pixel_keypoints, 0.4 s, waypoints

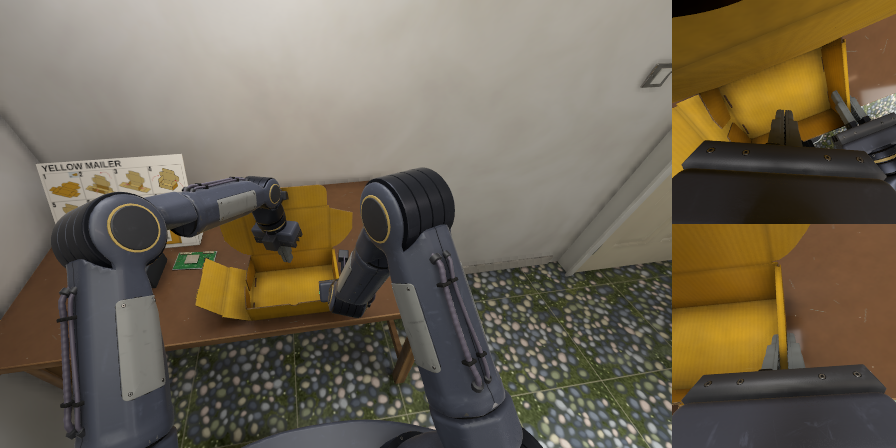R 5 169 842, -9 5 99, 99 -9 9, 9. L -131 89 800, 15 71 69, 95 10 -31, 1. Base. Camera 766, 0 -71 -71

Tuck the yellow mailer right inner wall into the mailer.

R506598502498588502505586501 L474500526487542530482544523 B500500500
